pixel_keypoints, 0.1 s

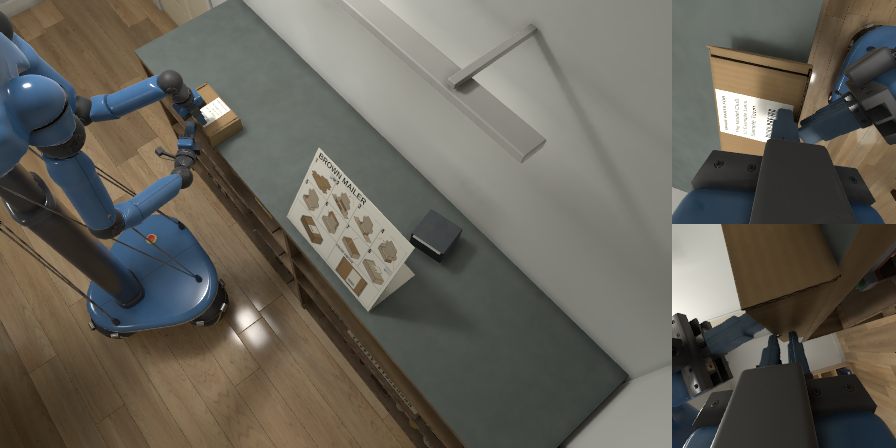R -512 -343 1891, 1 -85 53, -9 52 85, 15. L -471 -365 1875, 21 36 91, -77 64 -8, 0. Base. Camera 1574, -2 -45 -89

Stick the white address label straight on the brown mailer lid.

R351394500355349500357359500 L354300500366335500372326500 B500500500
